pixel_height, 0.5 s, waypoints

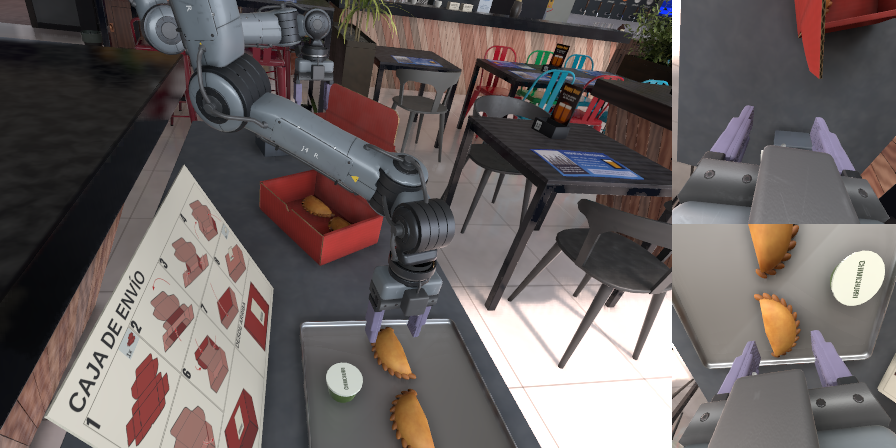R 157 499 459, 0 100 0, -97 0 -25, 66. L -24 349 1116, 5 100 -6, -95 3 -32, 74. Base. Camera 566, 7 55 83, 99 -12 0

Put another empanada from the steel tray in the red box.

R388348018501499501500 L311105217 B500500500
